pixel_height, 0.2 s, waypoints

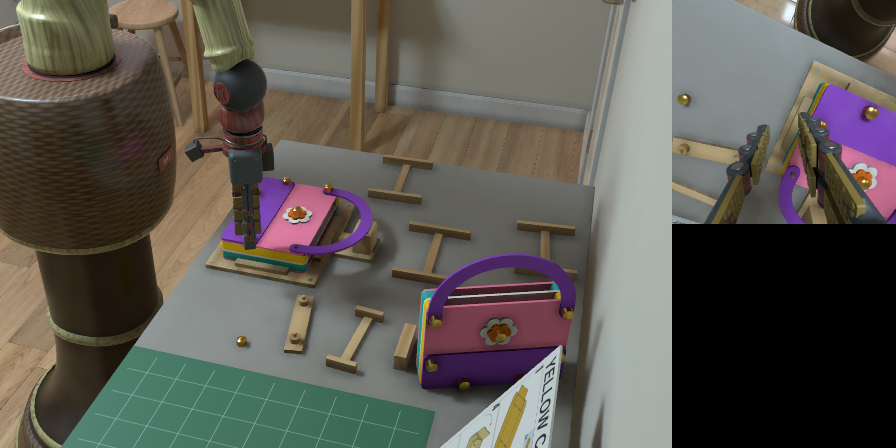R -149 863 1218, -1 100 1, -16 -1 99, 33. Base. Camera 973, 0 57 82, 100 0 0

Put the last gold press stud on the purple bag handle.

R244251103500516500502 B500500500
